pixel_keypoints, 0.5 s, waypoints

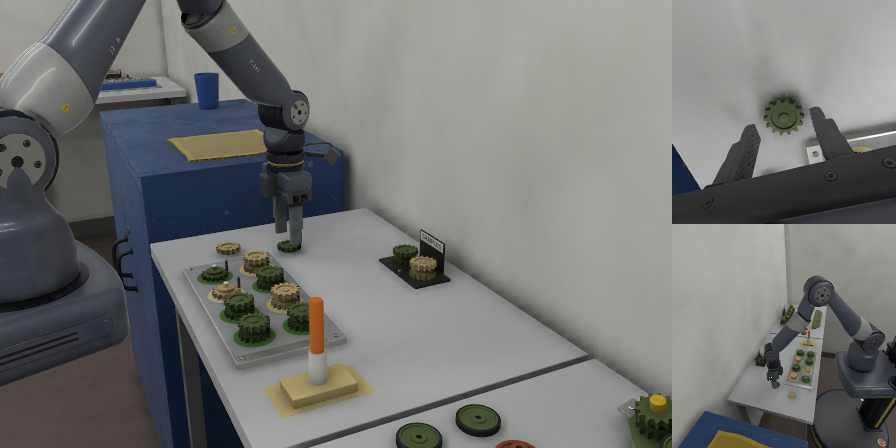R -87 14 1197, 1 94 35, 48 31 -82, 54. Base. Camera 1275, -1 -93 -36

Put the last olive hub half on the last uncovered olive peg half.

R450430505 B500500500
